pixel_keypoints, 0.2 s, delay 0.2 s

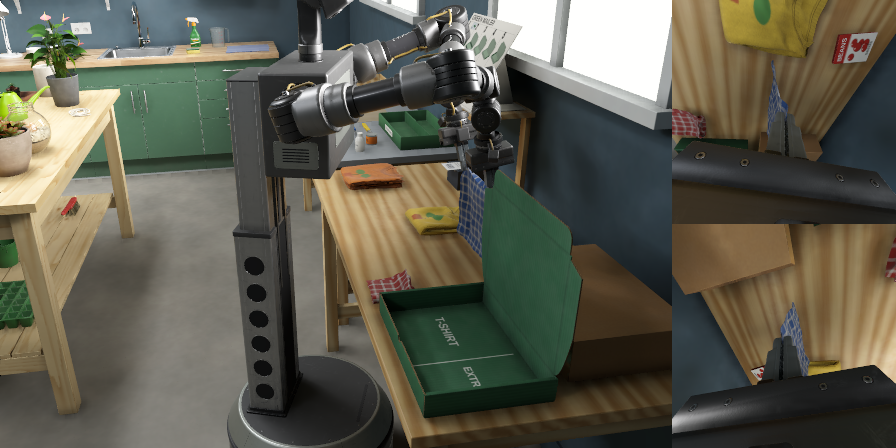R 407 -88 1650, 19 86 47, -97 24 -5, 2. L 376 -168 1837, 22 96 19, 97 -23 5, 2. Base. Camera 1658, -2 -91 -41

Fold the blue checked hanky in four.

R650386500656449500651451500 L619352501629412500625413501 B500500500
